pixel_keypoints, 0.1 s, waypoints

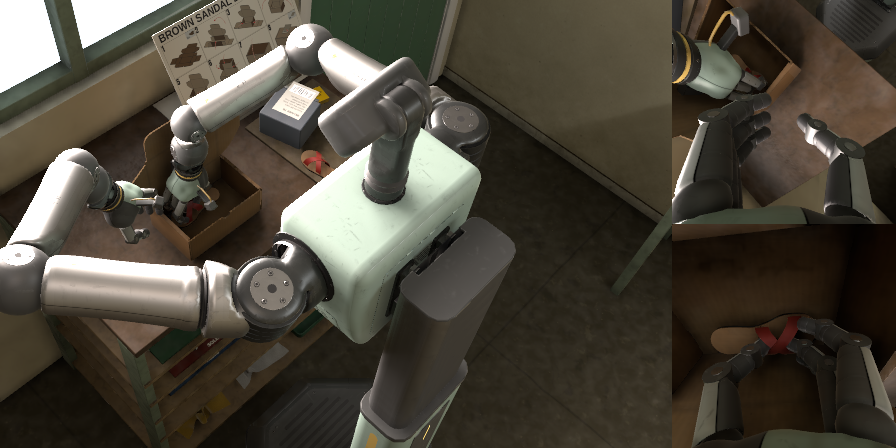R -347 -42 1801, -18 50 85, -70 54 -47, 12, tips 0 -24 144, 23 23 146, 0 6 147, -23 21 146. L -396 -7 1605, 22 29 93, -12 96 -26, 30, tips 0 25 145, 23 -23 146, 0 -23 146, -23 -23 147. Base. Camera 2348, 8 -58 -81

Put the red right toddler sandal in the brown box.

R353431500355468499348476502t500499500i500499500m500500501r500501500 L283467500308508501313478500t500500500i500500500m500500500r500499500 B500500500
